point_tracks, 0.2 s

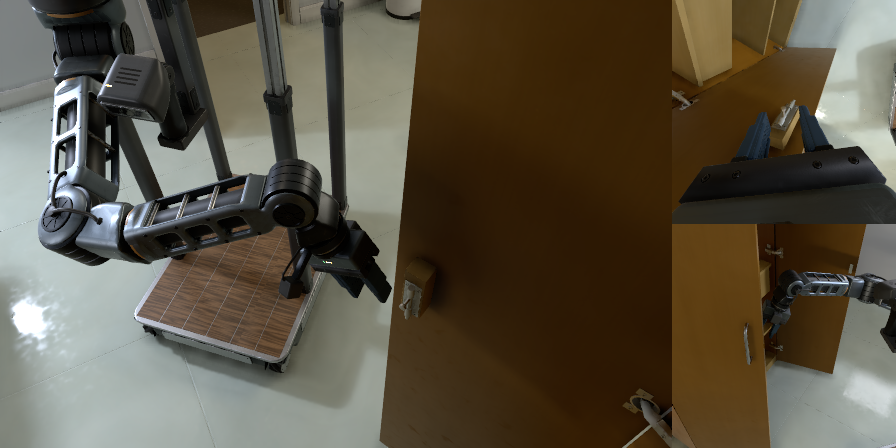R 51 100 817, 48 62 63, -77 -6 64, 42. Camera 1745, -3 -64 -77
0: (330.5, 241.2, 0.741)
1: (384.7, 290.6, 0.797)
2: (352.2, 285.2, 0.836)

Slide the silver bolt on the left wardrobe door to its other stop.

0: (339.7, 250.1, 0.754)
1: (391.1, 298.7, 0.811)
2: (360.2, 289.4, 0.852)
